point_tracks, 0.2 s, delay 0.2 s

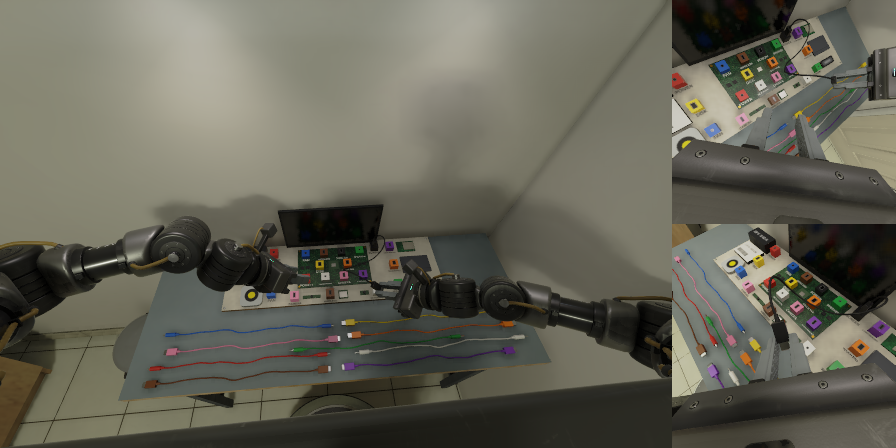R 124 176 734, -64 11 76, 44 -76 47, 16. L -91 124 667, 53 24 81, 72 37 -58, 34. Base. Head -5 52. Camera 826, 0 -62 -79
0: (420.6, 292.4, 0.643)
1: (379.0, 294.6, 0.726)
2: (383.7, 282.9, 0.743)
10: (260.4, 268.8, 0.570)
11: (304.8, 279.5, 0.651)
12: (290.6, 269.0, 0.683)
base: (0.000, 0.000, 0.000)
head: (-0.086, 0.906)

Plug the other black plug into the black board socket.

0: (394.6, 305.7, 0.633)
1: (354.0, 288.9, 0.713)
2: (358.8, 283.5, 0.722)
10: (292.2, 263.8, 0.600)
11: (337.8, 278.0, 0.657)
12: (324.3, 271.2, 0.698)
